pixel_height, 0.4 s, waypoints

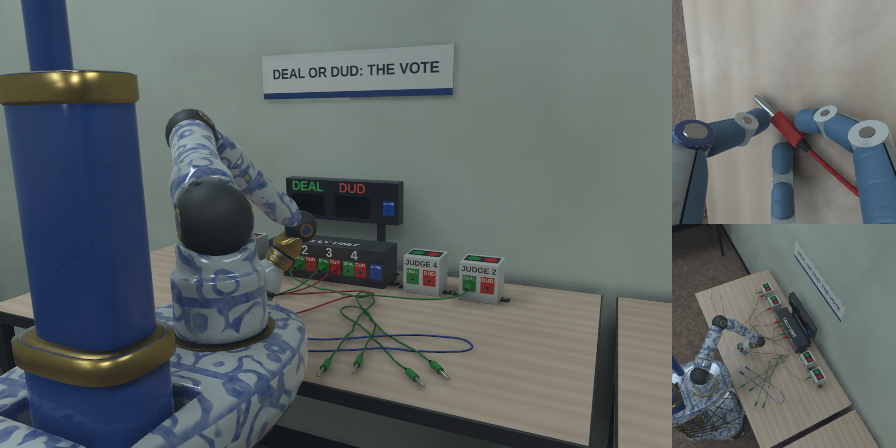R -232 471 1172, -58 78 -23, 72 63 29, 24, tips 0 -21 147, 17 9 146, -18 9 146. Base. Camera 489, 0 21 98, 100 2 0

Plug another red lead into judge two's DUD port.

R235321011500500500495t500505498i496499499m504499499 B500500500
